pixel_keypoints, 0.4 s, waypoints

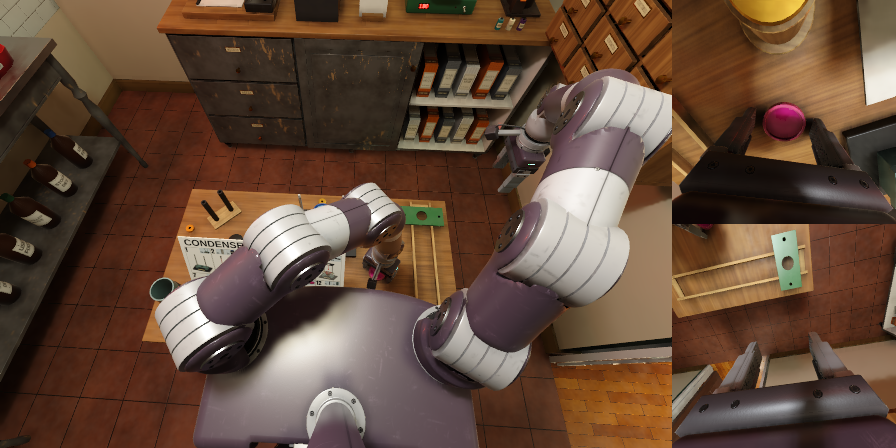R 429 -123 759, 0 46 89, 6 -89 45, 67. L 134 152 950, 1 45 89, -81 -52 27, 76. Base. Head 3 63. Camera 934, 0 -45 -89

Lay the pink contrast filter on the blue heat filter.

R691379500 L545549500533561494548575506 B500500500 E500500
